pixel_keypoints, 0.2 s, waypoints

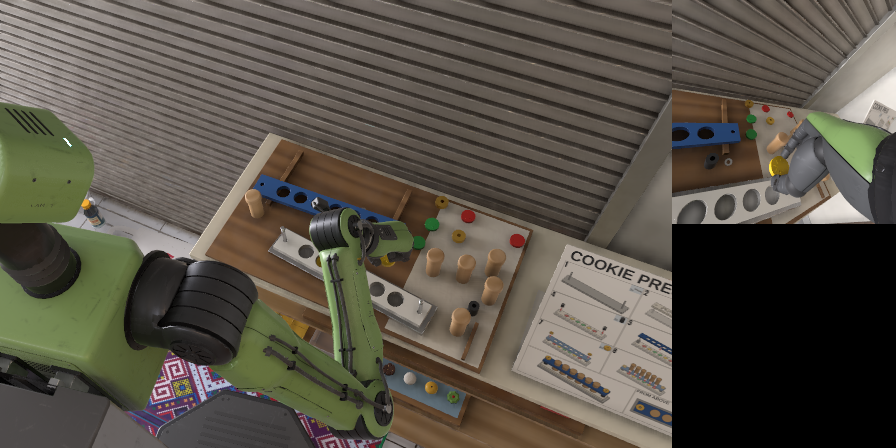R 100 63 1206, 5 53 85, 92 -36 17, 16, tips 15 25 124, 15 68 126, 7 44 67, -10 42 59. Base. Camera 1210, -4 -52 -85

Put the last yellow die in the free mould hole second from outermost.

R542524520536573519545566518t500506499i501494499m500500500r500499501 B500500500
